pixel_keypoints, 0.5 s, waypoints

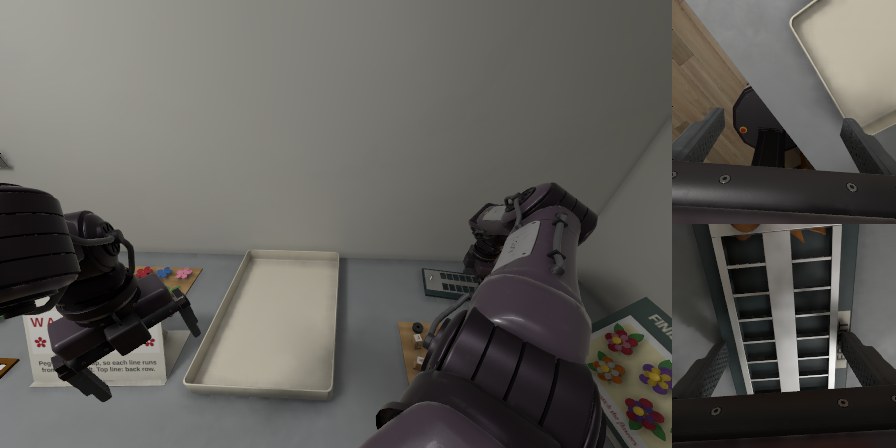R 449 196 837, 0 82 58, -17 57 -81, 106. L -271 196 372, 0 82 57, 66 -43 61, 110. Base. Camera 667, 0 -82 -58

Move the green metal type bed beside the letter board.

R645546500630572482636601520 L274620498360651498261752498 B500500500
